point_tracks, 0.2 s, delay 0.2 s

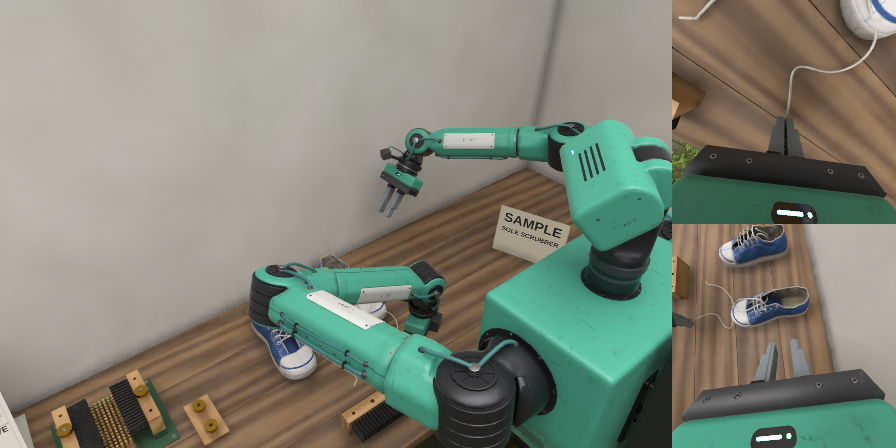R 136 -38 1507, -44 87 23, -59 -47 66, 20. L 204 295 1330, 3 80 59, 45 -54 71, 2. Base. Camera 1073, -3 -81 -59
0: (404.6, 170.8, 1.479)
1: (389.0, 212.8, 1.493)
2: (379.6, 206.1, 1.520)
10: (421.4, 308.8, 1.259)
11: (420.0, 340.6, 1.338)
12: (417.0, 346.8, 1.323)
base: (0.000, 0.000, 0.000)

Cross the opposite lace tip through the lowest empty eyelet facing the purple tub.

0: (404.7, 170.9, 1.479)
1: (389.1, 212.8, 1.493)
2: (379.6, 206.2, 1.520)
10: (421.2, 307.3, 1.273)
11: (420.5, 338.9, 1.351)
12: (420.2, 345.1, 1.335)
